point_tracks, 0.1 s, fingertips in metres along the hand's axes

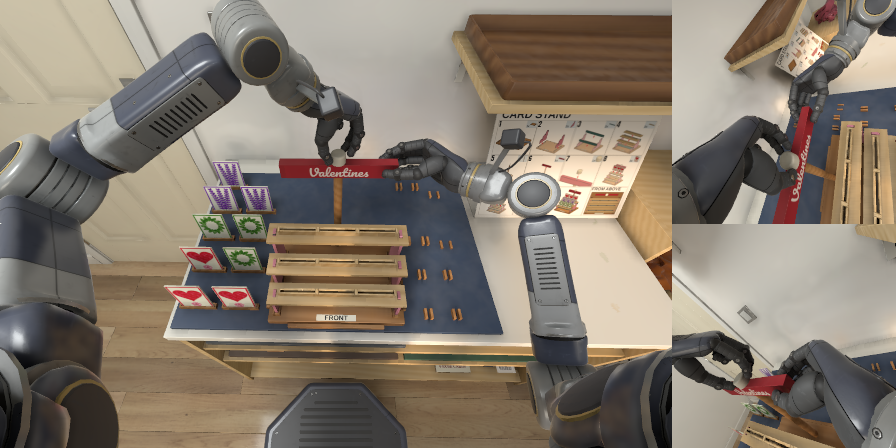R 98 -108 539, -97 17 20, -2 -81 59, 19, tips 15 30 124, 21 64 126, 4 64 125, -12 64 122, -27 66 109. L 4 -127 513, 0 58 81, -76 53 -38, 28, tips 15 -25 124, 24 -68 125, 6 -69 125, -10 -40 66, -21 -39 60. Base. Head 0 54. Camera 683, 0 -58 -82
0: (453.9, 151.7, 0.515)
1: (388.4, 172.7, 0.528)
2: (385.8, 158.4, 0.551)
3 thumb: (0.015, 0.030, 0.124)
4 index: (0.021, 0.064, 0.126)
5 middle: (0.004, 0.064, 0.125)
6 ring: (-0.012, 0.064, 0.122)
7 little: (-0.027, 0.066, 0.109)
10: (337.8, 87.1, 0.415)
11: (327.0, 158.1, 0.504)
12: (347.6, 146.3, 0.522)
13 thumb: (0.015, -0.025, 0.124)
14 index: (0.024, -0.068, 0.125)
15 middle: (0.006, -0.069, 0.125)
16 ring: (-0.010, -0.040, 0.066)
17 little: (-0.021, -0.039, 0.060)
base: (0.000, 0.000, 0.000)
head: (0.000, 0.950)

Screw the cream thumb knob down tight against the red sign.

0: (453.9, 151.5, 0.515)
1: (388.3, 172.1, 0.529)
2: (385.9, 158.8, 0.550)
3 thumb: (0.015, 0.032, 0.124)
4 index: (0.020, 0.064, 0.125)
10: (337.8, 87.1, 0.416)
11: (331.4, 155.5, 0.508)
12: (343.4, 148.7, 0.518)
13 thumb: (0.016, -0.035, 0.123)
14 index: (0.024, -0.064, 0.125)
15 middle: (0.006, -0.064, 0.125)
16 ring: (-0.010, -0.040, 0.065)
17 little: (-0.021, -0.039, 0.059)
